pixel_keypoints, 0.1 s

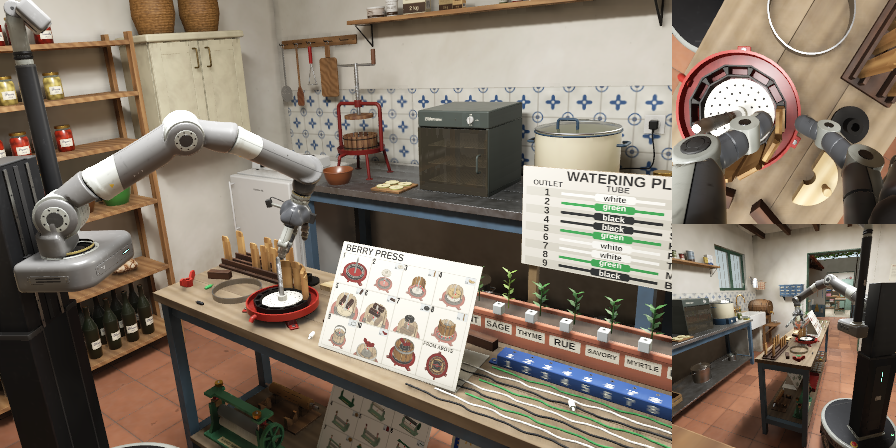R -165 84 1844, -29 89 36, 21 -31 93, 22, tips 0 -24 176, 30 125 157, 0 22 178, -30 125 157. Base. Camera 799, -8 -95 -30

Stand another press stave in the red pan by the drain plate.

R455482509443534509447527509t500500500i500499500m500500500r500499501 B500500500
